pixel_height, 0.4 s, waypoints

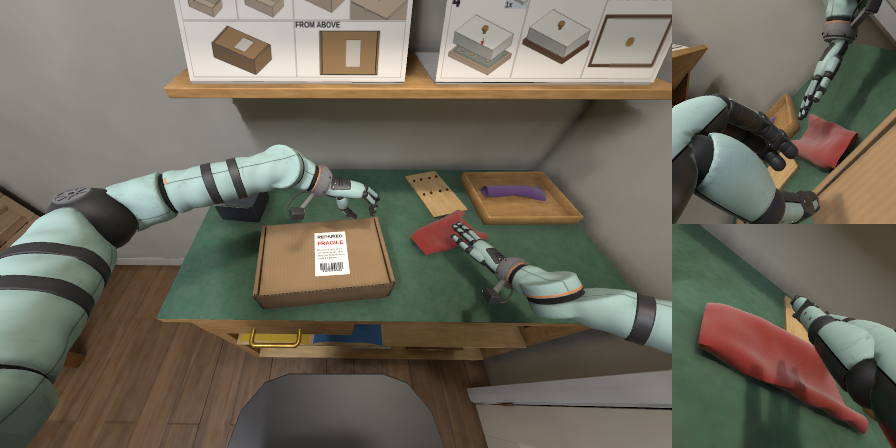R 315 507 284, -23 93 29, -4 -30 95, 25, tips 46 87 63, 22 121 82, 4 129 86. L 61 394 342, 39 92 2, -92 39 -3, 29, tips 12 -19 104, 18 -60 105, 3 -60 105. Base. Head 0 43. Camera 538, 0 79 62, 100 0 0

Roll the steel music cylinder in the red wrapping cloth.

R449218062475463472500t501500500i500500500m500500500 L361212144500500500501t500499500i500501500m500500500 B500500500 E499500
